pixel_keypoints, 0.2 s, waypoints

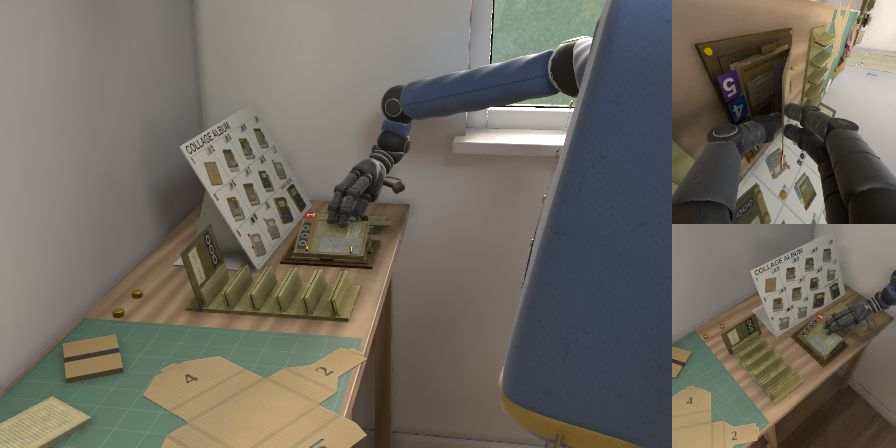R 10 -7 1722, -49 71 -51, -16 -65 -75, 0, tips 0 -10 176, 15 9 178, -15 9 178. Base. Camera 654, -2 -94 -35

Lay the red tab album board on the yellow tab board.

R527434494504500501502493501t500510495i500491496m500491496 B500500500
